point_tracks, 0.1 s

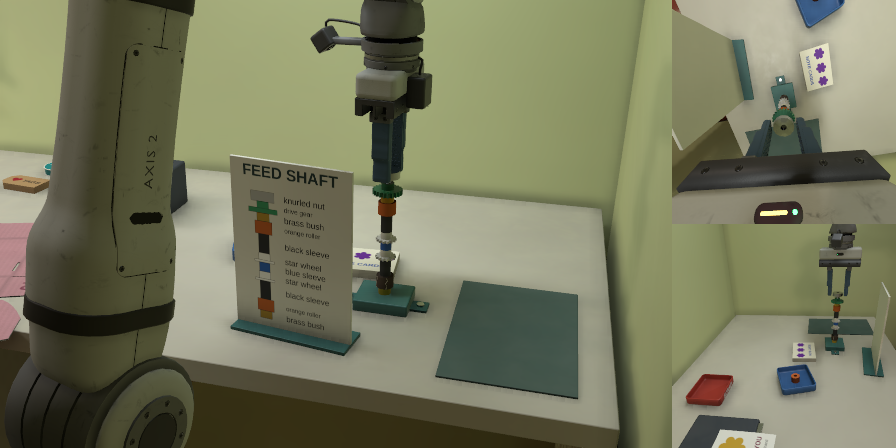R 63 -69 944, -1 93 38, 39 -35 85, 35. Camera 483, 0 -92 -38
0: (390.6, 65.4, 0.898)
1: (379.6, 172.4, 0.920)
2: (394.7, 159.2, 0.967)

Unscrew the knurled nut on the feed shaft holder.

0: (390.8, 65.4, 0.898)
1: (370.0, 170.1, 0.928)
2: (404.1, 161.3, 0.960)
